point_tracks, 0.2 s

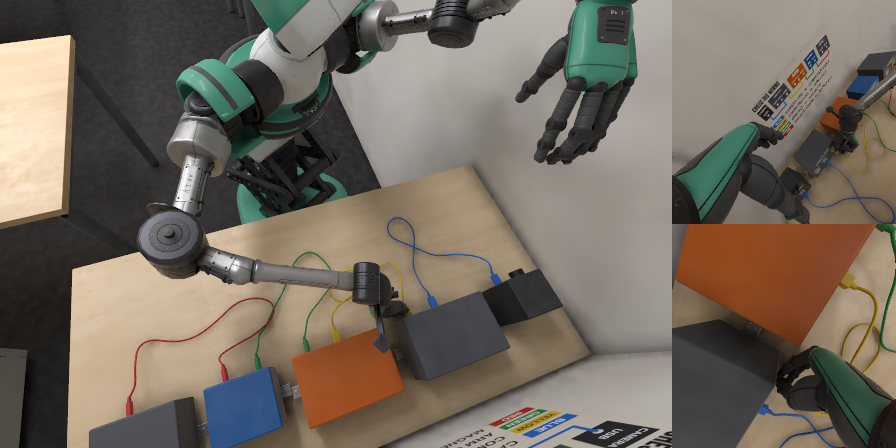R 168 194 716, 85 13 52, -51 47 72, 2, tips 22 56 119, 23 75 128, 4 72 127, -9 33 68, -20 34 62. L 272 -139 416, -7 51 86, 5 -86 51, 96, tips 15 12 123, 21 -106 124, 4 -106 125, -13 -107 122, -28 -104 102. Base. Camera 1516, 6 -44 -90
0: (365.9, 305.8, 0.654)
1: (409.6, 303.8, 0.708)
2: (403.1, 306.4, 0.724)
3: (0.022, 0.056, 0.119)
4: (0.023, 0.075, 0.128)
5: (0.004, 0.072, 0.127)
6: (-0.009, 0.033, 0.068)
7: (-0.020, 0.034, 0.062)
10: (607.1, 29.0, 0.313)
11: (522.3, 94.5, 0.446)
12: (546.3, 152.7, 0.386)
13: (0.015, 0.012, 0.123)
14: (0.021, -0.106, 0.124)
15: (0.004, -0.106, 0.125)
16: (-0.013, -0.107, 0.122)
17: (-0.028, -0.104, 0.102)
base: (0.000, 0.000, 0.000)

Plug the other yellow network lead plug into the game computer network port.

0: (365.5, 305.6, 0.654)
1: (408.8, 303.8, 0.709)
2: (403.0, 306.1, 0.724)
3: (0.022, 0.073, 0.108)
4: (0.021, 0.057, 0.125)
5: (0.004, 0.065, 0.125)
6: (-0.009, 0.033, 0.067)
7: (-0.019, 0.034, 0.062)
10: (606.9, 28.9, 0.313)
11: (522.2, 94.4, 0.446)
12: (546.2, 152.6, 0.386)
